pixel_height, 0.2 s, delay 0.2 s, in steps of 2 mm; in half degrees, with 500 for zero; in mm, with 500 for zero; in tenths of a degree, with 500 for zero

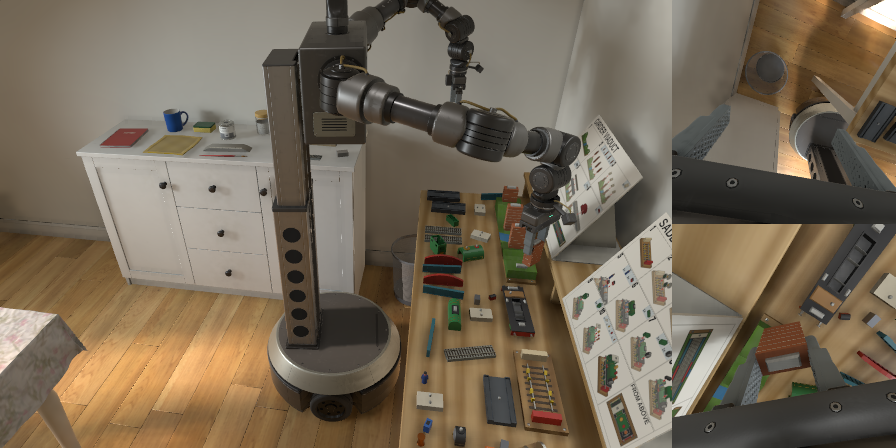R 508 770 1058, 0 100 0, -81 0 -59, 45. L 451 656 1870, 0 100 0, -6 0 -100, 110. Base. Camera 1716, -2 54 84, 100 3 0

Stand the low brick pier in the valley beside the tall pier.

R522240464501562500490 L454103530 B500500500
